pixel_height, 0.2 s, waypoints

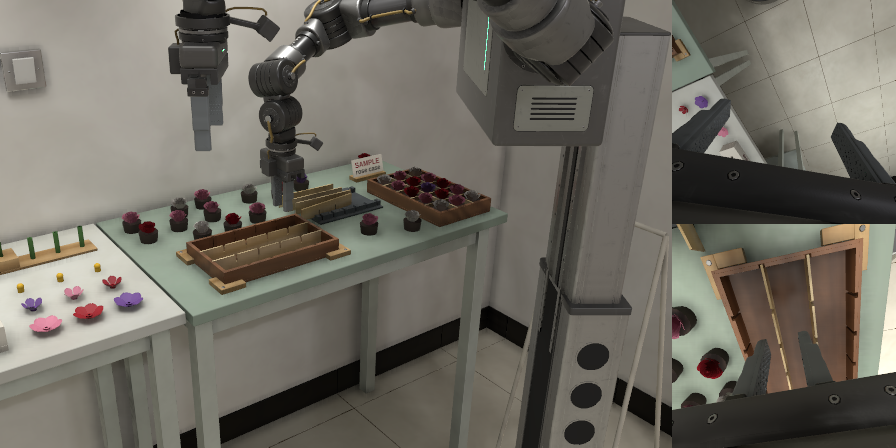R -116 629 1543, 0 100 0, 62 0 -79, 31. L -170 285 967, 0 100 0, 2 0 -100, 110. Base. Camera 738, 0 40 92, 100 -1 0

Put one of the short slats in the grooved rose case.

R296194110500498500500 L209128453 B500500500
